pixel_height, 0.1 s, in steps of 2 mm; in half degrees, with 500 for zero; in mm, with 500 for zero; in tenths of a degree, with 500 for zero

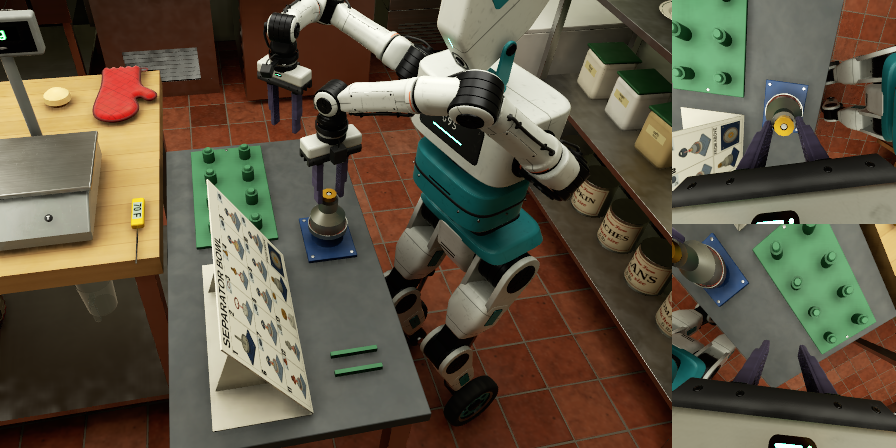R -96 891 1263, 0 100 0, -85 0 52, 54. L 18 923 1032, 0 100 0, 89 0 47, 44. Base. Camera 1953, 3 70 71, 100 -4 0

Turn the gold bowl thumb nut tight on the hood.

R285122531 L328193515500503500460 B500500500
